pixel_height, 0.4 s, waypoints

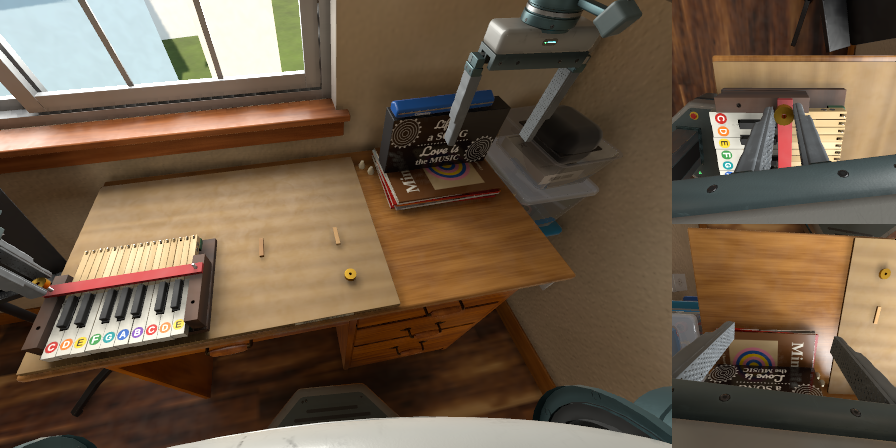R 269 293 422, 0 100 0, -100 0 -8, 128. L -536 463 221, 0 100 0, -33 0 95, 25. Base. Camera 574, 0 79 61, 100 0 0

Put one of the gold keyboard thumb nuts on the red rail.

R489133281500500500500 L040283102500500500490 B500500500
